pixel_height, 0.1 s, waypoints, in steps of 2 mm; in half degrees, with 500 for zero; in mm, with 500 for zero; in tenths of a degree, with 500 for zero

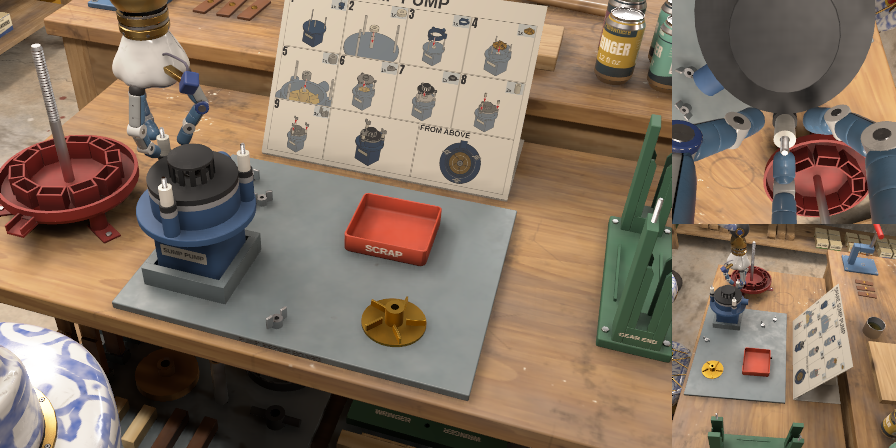R -223 539 866, 1 100 0, -98 1 -19, 34, tips 0 -25 146, 21 12 146, -22 13 147. Base. Camera 1530, 0 62 79, 100 -1 0

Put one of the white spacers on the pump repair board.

R162137495500500500501t500500500i500499500m499500500
